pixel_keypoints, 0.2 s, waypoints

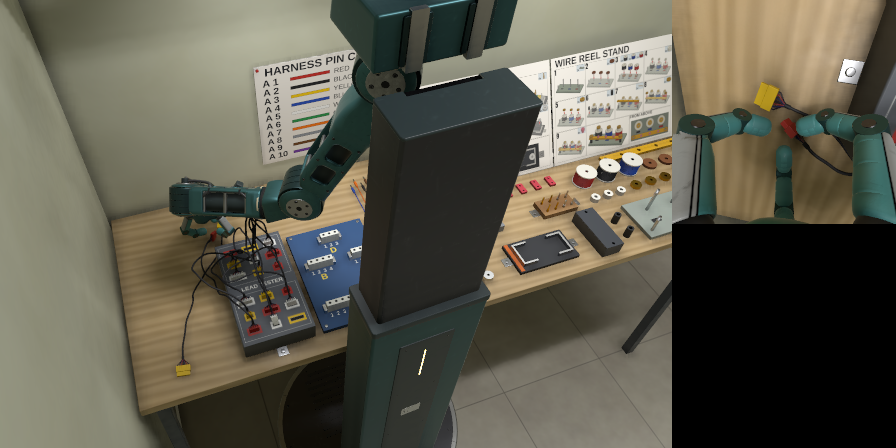R -307 14 1475, 4 54 84, -4 84 -54, 30, tips 0 -23 136, 20 11 136, -21 12 136. Base. Camera 1924, 2 -67 -75

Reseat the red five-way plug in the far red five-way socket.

R367466500379494500376519500t500501501i501500501m500500501
